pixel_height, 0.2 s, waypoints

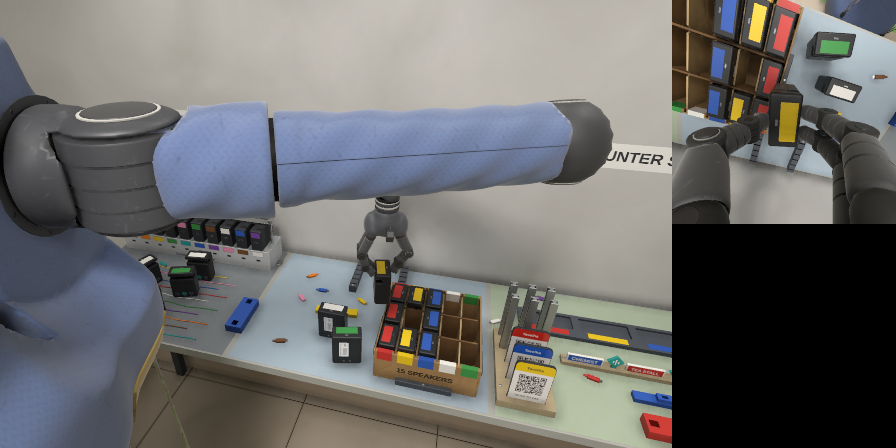R 118 699 942, -1 100 0, -100 -1 4, 37, tips 0 -30 176, 15 30 178, -15 30 178. Base. Camera 923, -1 51 86, 100 1 0

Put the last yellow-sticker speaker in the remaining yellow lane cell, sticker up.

R402273224500516500485t500510497i500492498m500492498 B500500500
